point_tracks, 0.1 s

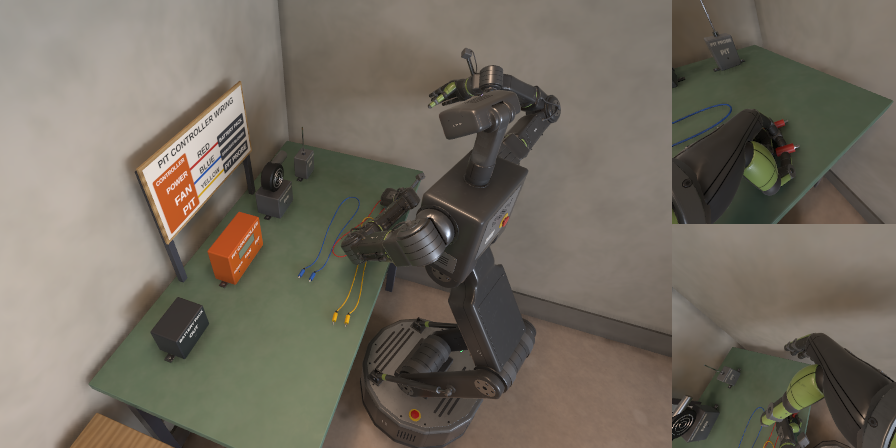R 327 -418 1444, -78 40 47, 24 -51 83, 96, tips 15 -12 123, 21 106 124, 4 106 125, -13 107 122, -28 104 102. L 244 -85 1720, 31 34 89, 76 47 -44, 1, tips 18 -34 106, 18 -56 108, 7 -44 64, -10 -41 58, -22 -41 52. Base. Camera 1963, 1 -71 -70
0: (464.1, 79.8, 1.387)
1: (430.3, 104.4, 1.396)
2: (432.2, 95.2, 1.492)
3: (0.015, -0.012, 0.123)
4: (0.021, 0.106, 0.124)
5: (0.004, 0.106, 0.125)
6: (-0.013, 0.107, 0.122)
7: (-0.028, 0.104, 0.102)
10: (389.7, 189.9, 1.613)
11: (397.6, 203.1, 1.715)
12: (393.2, 200.7, 1.725)
13: (0.018, -0.034, 0.106)
14: (0.018, -0.056, 0.108)
15: (0.007, -0.044, 0.064)
16: (-0.010, -0.041, 0.058)
17: (-0.022, -0.041, 0.052)
base: (0.000, 0.000, 0.000)

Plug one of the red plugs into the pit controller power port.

0: (464.1, 79.9, 1.387)
1: (430.3, 104.4, 1.396)
2: (432.1, 95.2, 1.492)
10: (389.5, 189.8, 1.613)
11: (397.3, 203.1, 1.716)
12: (393.1, 200.8, 1.725)
13: (0.018, -0.039, 0.104)
14: (0.020, -0.051, 0.106)
16: (-0.011, -0.042, 0.056)
17: (-0.021, -0.042, 0.051)
